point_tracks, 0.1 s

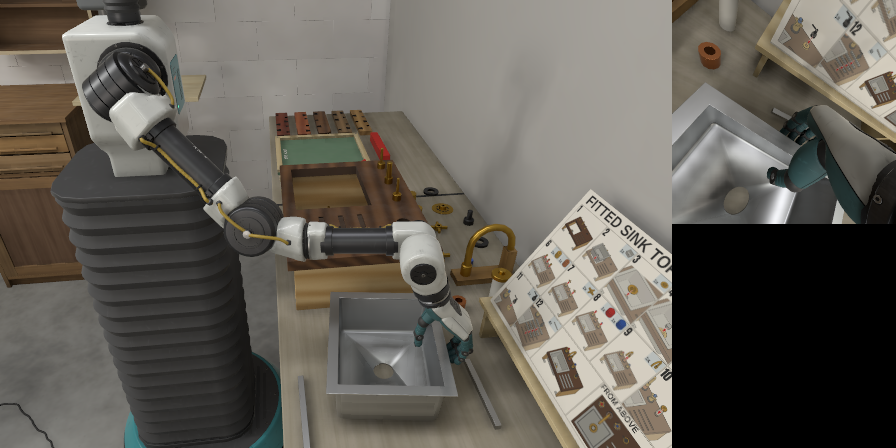R 196 239 937, -27 81 52, 96 24 13, 49, tips 15 15 124, 21 79 125, 4 79 125, -12 80 122, -27 82 109. Base. Camera 786, 1 -84 -54
0: (458.4, 299.6, 0.874)
1: (417.4, 340.0, 0.933)
2: (450.2, 347.1, 0.942)
3: (0.015, 0.015, 0.124)
4: (0.021, 0.079, 0.125)
5: (0.004, 0.079, 0.125)
6: (-0.012, 0.080, 0.122)
7: (-0.027, 0.082, 0.109)
base: (0.000, 0.000, 0.000)

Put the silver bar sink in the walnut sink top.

0: (457.7, 304.1, 0.880)
1: (417.1, 344.0, 0.938)
2: (449.9, 351.1, 0.947)
3: (0.015, 0.014, 0.124)
